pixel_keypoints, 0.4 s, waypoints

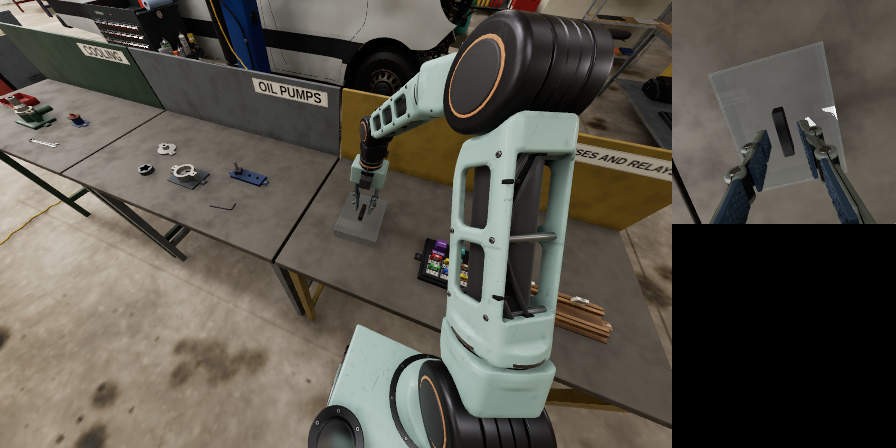R 94 -61 763, -1 59 81, 94 28 -19, 37. Base. Camera 675, 0 -58 -81

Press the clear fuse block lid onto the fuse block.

R530438515518473513533479513 B500500500
